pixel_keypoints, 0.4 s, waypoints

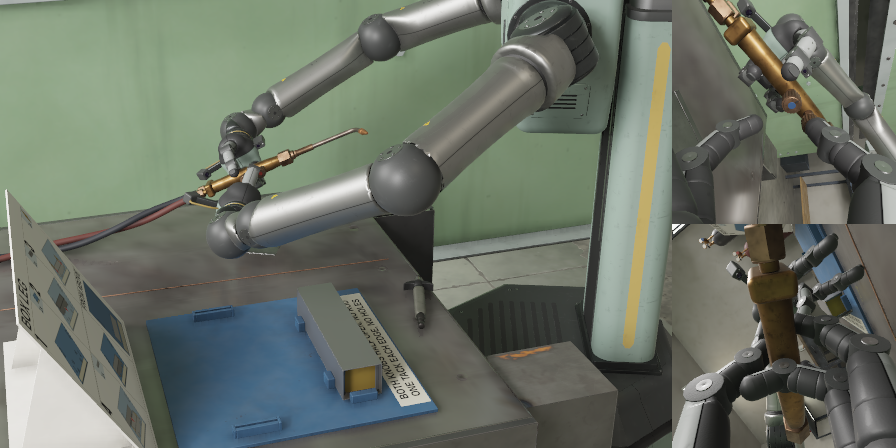R -184 -87 1933, 8 46 -89, 46 77 44, 0, tips 0 -16 147, 23 13 146, 0 -19 107, -23 17 148. L -162 -62 1869, 3 -34 94, 34 -88 -33, 34, tips 0 27 145, 23 -101 130, 0 -25 146, -23 -101 130. Base. Camera 1330, -1 -91 -42

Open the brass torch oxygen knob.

R405386507400417508406430508t500521491i500489496m500493499r500485493 L400474509416421508406463509t500500500i500498499m500501501r500498499 B500500514
